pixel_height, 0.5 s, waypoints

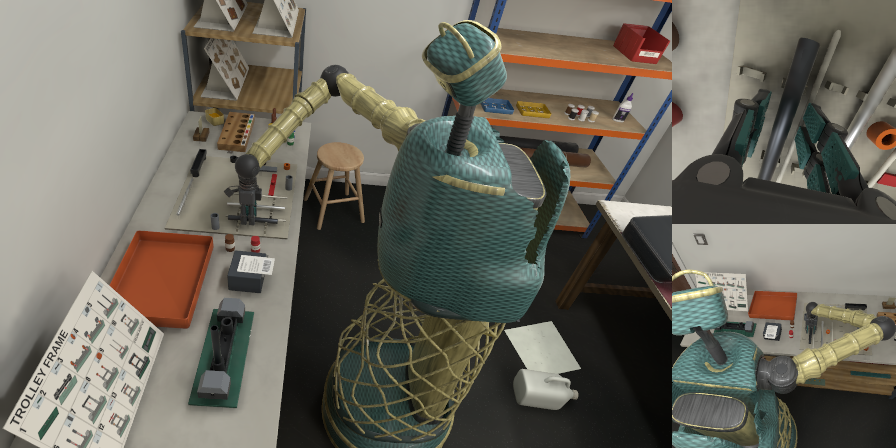R -217 1183 1368, 0 100 0, 2 0 100, 41. Base. Camera 1223, 7 65 75, 99 -10 0

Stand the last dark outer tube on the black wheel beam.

R248216038500500500468 B500500500
